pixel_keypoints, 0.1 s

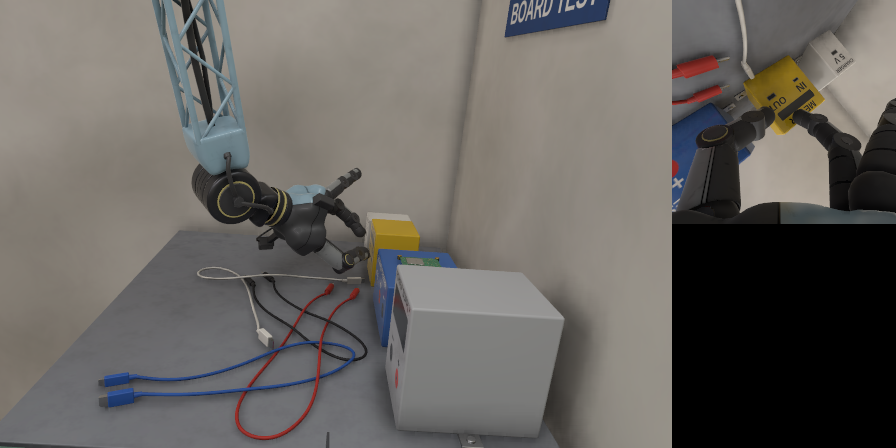R 38 30 919, 71 29 64, -11 -85 51, 22, tips 0 -24 176, 30 124 157, 0 22 178, -30 125 157. Camera 378, 7 -95 -29

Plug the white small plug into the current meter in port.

R467488518522539500518508509t500500500i500500500m500500500r500500500
